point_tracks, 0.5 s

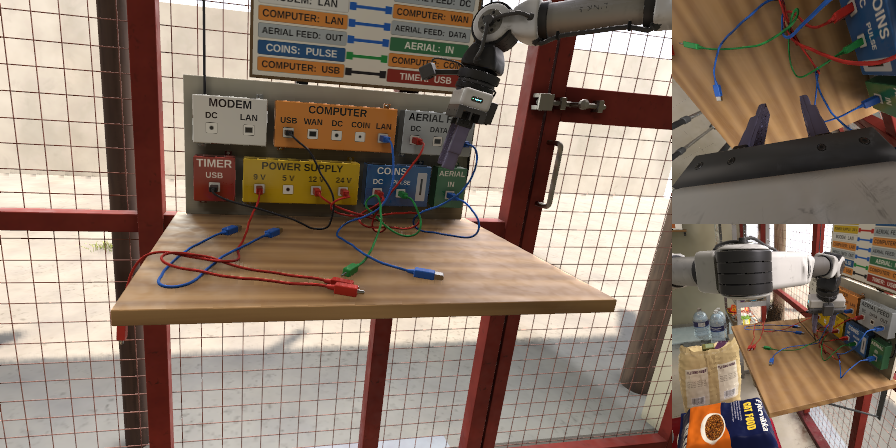R 197 -113 756, -29 92 28, 10 -27 96, 44. Base. Camera 231, 7 -96 -26
0: (471.8, 91.2, 0.722)
1: (449.2, 161.6, 0.725)
2: (443.6, 157.0, 0.787)
base: (0.000, 0.000, 0.000)

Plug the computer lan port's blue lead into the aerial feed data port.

0: (430.3, 115.8, 0.675)
1: (431.6, 194.5, 0.675)
2: (398.7, 186.8, 0.717)
